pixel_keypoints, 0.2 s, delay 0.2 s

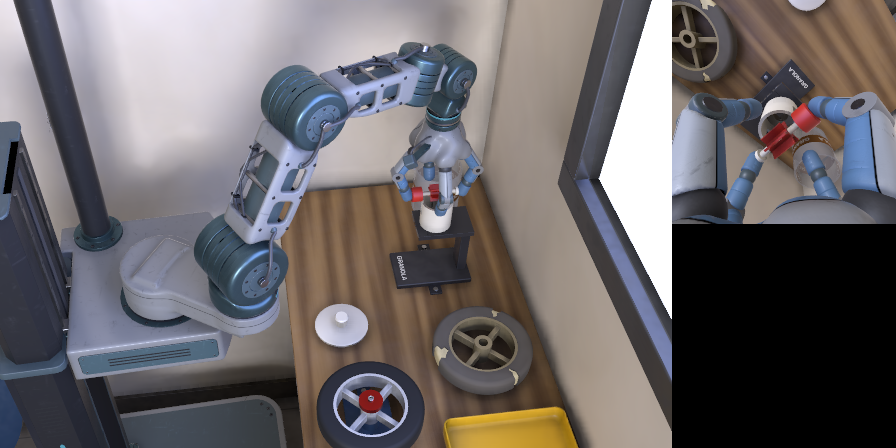R 181 -62 1552, 0 70 71, -13 -70 70, 74, tips 0 -46 157, 50 0 158, 0 46 158, -50 0 158. Base. Camera 2074, 0 -71 -71

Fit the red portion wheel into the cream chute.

R602388511602490509590436511t500500500i473500493m500500500r527500493 B500500500
